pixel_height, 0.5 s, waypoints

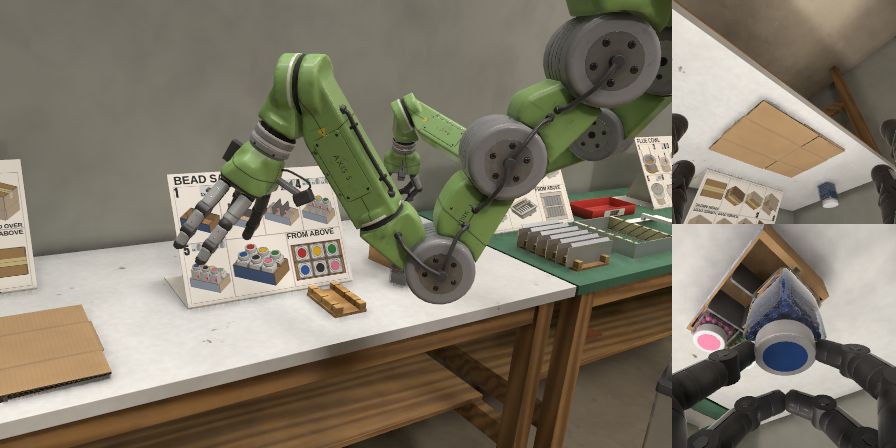R 190 405 1556, 2 92 39, -100 0 6, 36, tips 19 -25 146, 18 27 146, -18 6 141, -18 -5 141. L -151 293 831, -46 89 6, -27 -8 -96, 126, tips 18 74 147, 18 -74 147, -18 -74 147, -18 74 147. Base. Camera 594, 2 30 95, 100 -7 0

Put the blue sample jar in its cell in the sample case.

R402198183501498500485t500518494i500474491m500493497r500507497 L217235302500500500500 B500500500
